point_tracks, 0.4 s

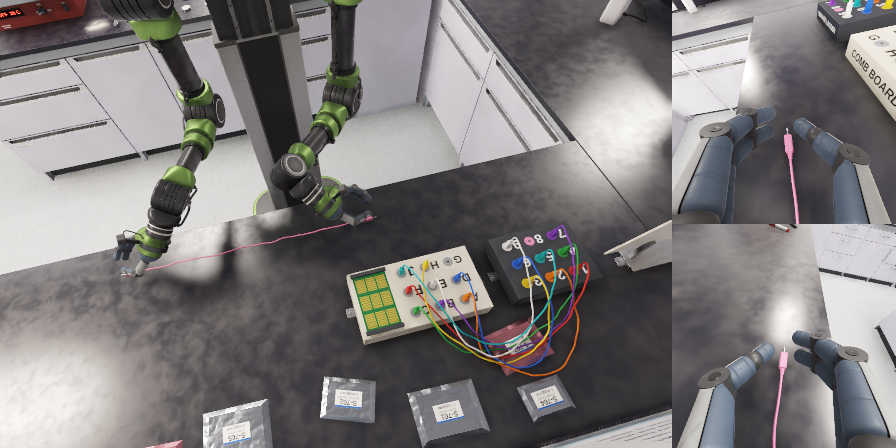R -554 101 959, -80 46 39, -37 -88 29, 20, tips 0 -19 146, 12 17 147, -12 18 146. L 80 -48 1006, 86 6 51, 11 95 -30, 21, tips 0 20 146, 12 -18 147, -12 -18 147. Base. Camera 920, -6 -51 -86
0: (150.9, 241.3, 0.913)
1: (124.7, 268.6, 0.954)
2: (121.6, 254.8, 0.965)
3: (0.000, -0.019, 0.146)
4: (0.012, 0.017, 0.147)
5: (-0.012, 0.018, 0.146)
10: (326.2, 201.4, 0.945)
11: (365.3, 212.6, 1.000)
12: (363.4, 198.6, 1.012)
13: (0.000, 0.020, 0.146)
14: (0.012, -0.018, 0.147)
15: (-0.012, -0.018, 0.147)
base: (0.000, 0.000, 0.000)

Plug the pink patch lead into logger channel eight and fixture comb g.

0: (151.8, 243.7, 0.924)
1: (126.0, 270.4, 0.965)
2: (123.0, 256.7, 0.977)
3: (0.000, -0.018, 0.146)
4: (0.012, 0.018, 0.147)
5: (-0.012, 0.018, 0.147)
10: (325.5, 204.1, 0.954)
11: (364.4, 214.9, 1.009)
12: (362.4, 201.0, 1.021)
14: (0.012, -0.018, 0.146)
